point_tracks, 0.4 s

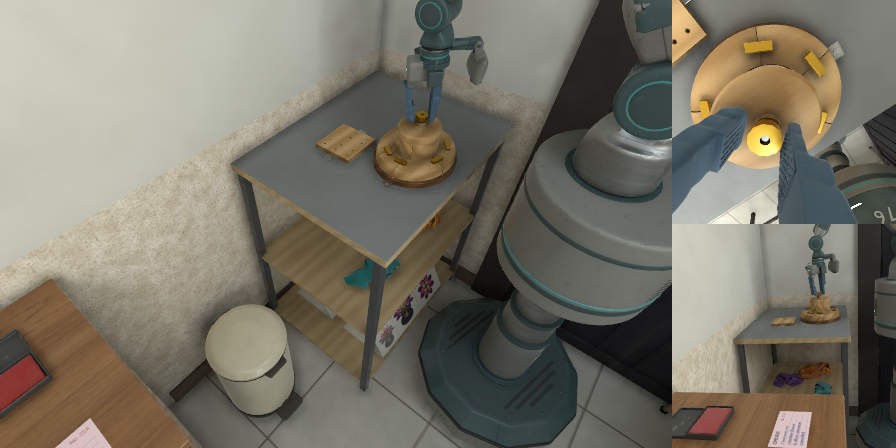R 230 -270 1001, 9 67 73, 100 -3 -9, 35. Base. Camera 705, 0 -67 -75
0: (432.1, 68.0, 0.913)
1: (416.6, 114.8, 1.003)
2: (439.1, 113.6, 0.998)
base: (0.000, 0.000, 0.000)

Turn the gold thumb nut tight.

0: (431.1, 67.5, 0.914)
1: (417.1, 116.2, 0.999)
2: (435.2, 108.6, 1.013)
